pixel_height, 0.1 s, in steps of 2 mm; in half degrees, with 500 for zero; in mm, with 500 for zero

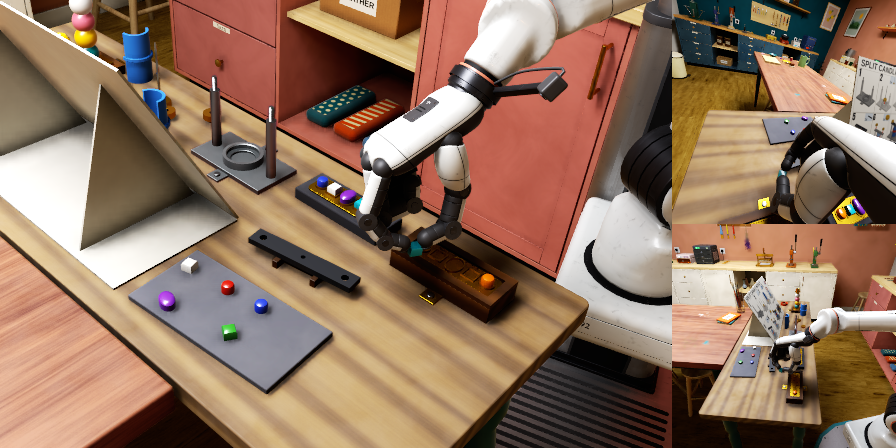R 124 587 714, 7 95 -31, -97 -1 -24, 1, tips 24 50 155, 26 80 157, 9 64 89, -15 60 79, -31 59 72. Camera 1448, 4 61 79, 100 -6 0

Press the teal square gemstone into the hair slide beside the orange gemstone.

R436249430499481498499t501507497i501494497m500500500r500500500l501500500
